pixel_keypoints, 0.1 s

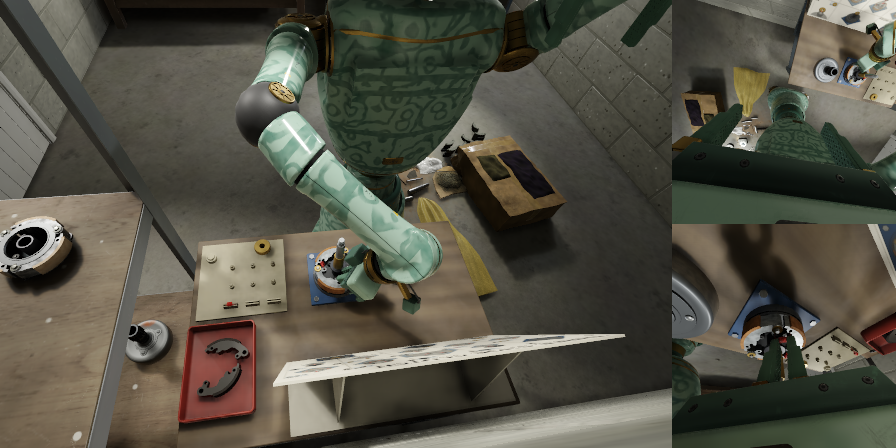R 20 105 660, -44 28 85, -53 69 -50, 10. L 352 -256 445, -6 58 81, -99 8 -13, 110. Base. Camera 1527, 6 -56 -83

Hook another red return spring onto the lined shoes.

R540562505511571501506582508 L835095500 B500500500
